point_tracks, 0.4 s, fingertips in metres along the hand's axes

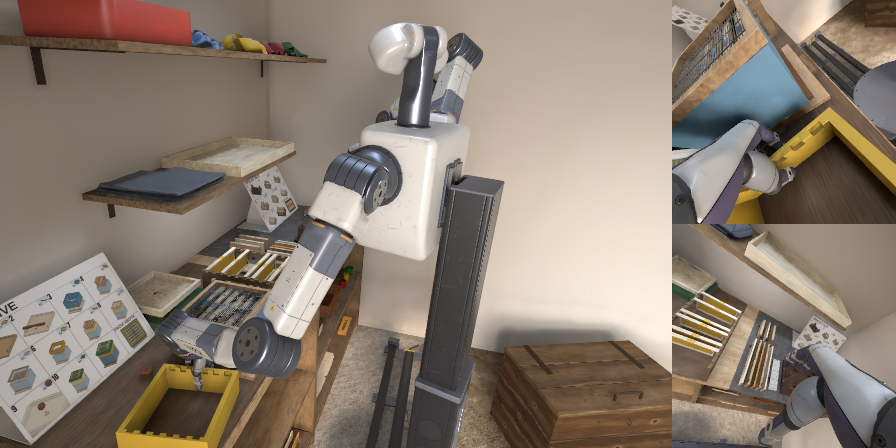R 78 -197 1550, -5 93 36, -87 -22 45, 96, tips 15 -12 123, 21 106 124, 4 106 125, -13 107 122, -28 104 102. L -356 420 1086, -9 98 18, -15 16 -98, 7, tips 15 -36 124, 20 -58 125, 3 -57 125, -13 -55 122, -28 -55 109. Base. Camera 835, 5 -93 -36
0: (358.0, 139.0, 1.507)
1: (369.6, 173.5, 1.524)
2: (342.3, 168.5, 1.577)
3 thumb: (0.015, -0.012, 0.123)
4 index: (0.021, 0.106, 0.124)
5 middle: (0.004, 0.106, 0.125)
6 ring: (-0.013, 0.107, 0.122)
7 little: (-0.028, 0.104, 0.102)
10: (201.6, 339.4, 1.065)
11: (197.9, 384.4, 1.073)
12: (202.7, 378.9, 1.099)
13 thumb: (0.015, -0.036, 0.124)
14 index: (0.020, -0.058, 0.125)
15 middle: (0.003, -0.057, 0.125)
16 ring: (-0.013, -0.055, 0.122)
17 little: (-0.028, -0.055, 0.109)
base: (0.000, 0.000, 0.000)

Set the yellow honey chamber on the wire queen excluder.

0: (357.9, 139.0, 1.507)
1: (369.6, 173.5, 1.524)
2: (342.3, 168.4, 1.577)
10: (199.2, 335.6, 1.058)
11: (196.2, 380.3, 1.069)
12: (199.8, 376.2, 1.088)
13 thumb: (0.019, -0.064, 0.112)
14 index: (0.020, -0.046, 0.120)
15 middle: (0.004, -0.049, 0.122)
16 ring: (-0.012, -0.051, 0.120)
17 little: (-0.028, -0.056, 0.109)
